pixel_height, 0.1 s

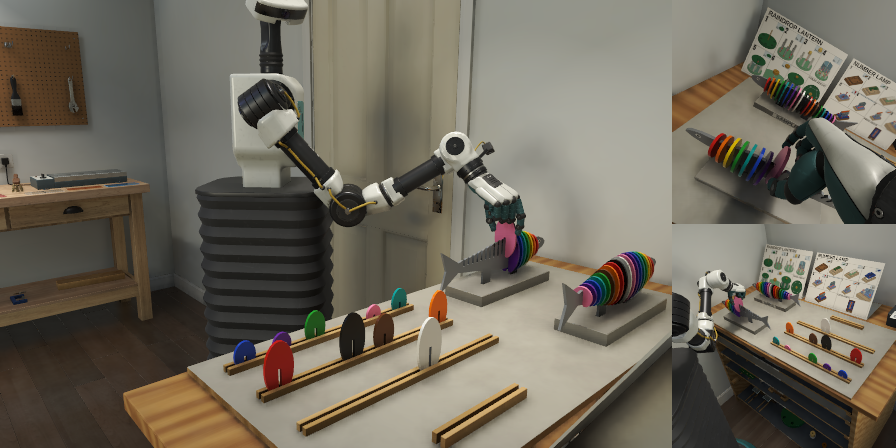R 400 283 1209, 19 98 11, 63 -4 -77, 32, tips 15 15 124, 15 79 125, 6 45 63, -10 43 56, -22 41 51. Base. Camera 439, 0 22 98, 100 1 0

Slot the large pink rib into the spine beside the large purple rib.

R504229150500500500485t500512498i501488498m500499500r500500500l501499500 B500500500
